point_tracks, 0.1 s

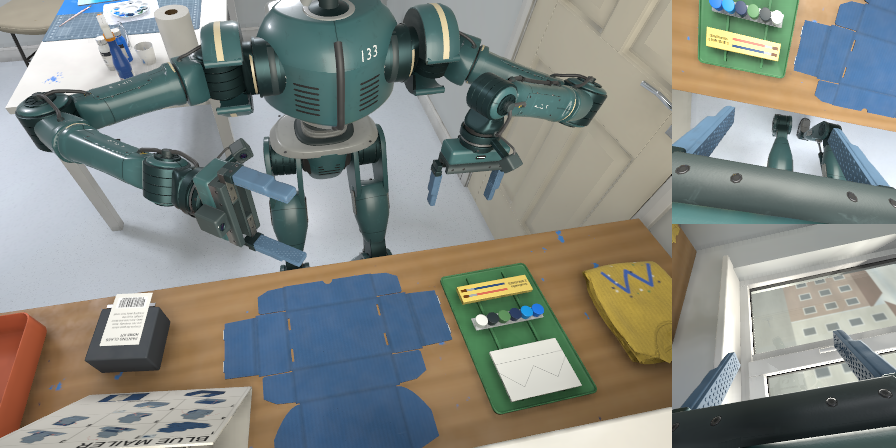R -57 4 495, 88 33 -34, -4 -67 -74, 110. L 248 -57 792, -2 73 69, -99 10 -14, 110. Base. Camera 1576, 0 -62 -79
0: (214.0, 197.3, 0.536)
1: (295.2, 258.0, 0.543)
2: (281.4, 188.3, 0.447)
10: (475.9, 142.3, 0.709)
11: (428.7, 197.5, 0.783)
12: (490.3, 191.6, 0.801)
base: (0.000, 0.000, 0.000)

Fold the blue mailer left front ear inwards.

0: (214.2, 207.1, 0.542)
1: (295.2, 265.9, 0.553)
2: (261.1, 228.6, 0.437)
10: (466.3, 149.5, 0.710)
11: (420.2, 204.6, 0.781)
12: (482.0, 198.7, 0.800)
